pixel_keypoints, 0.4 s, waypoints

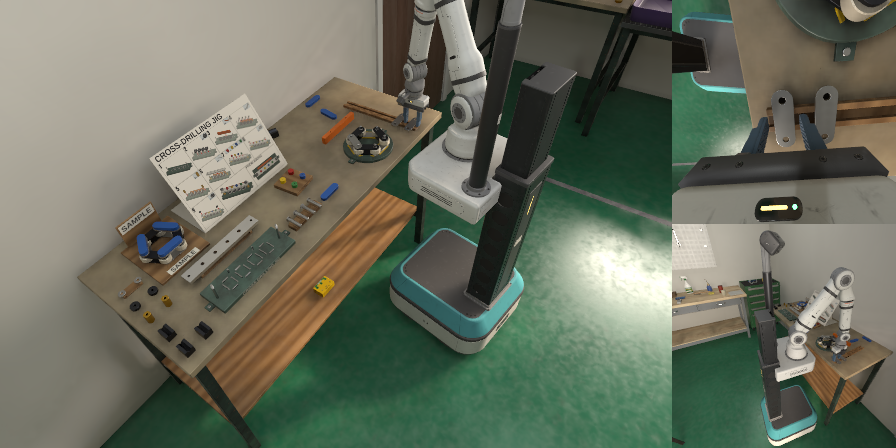R 305 -411 1812, 8 66 75, -81 -39 43, 44. Base. Camera 1136, -8 -66 -75

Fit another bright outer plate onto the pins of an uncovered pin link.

R576308502579349505570345499 B500500500
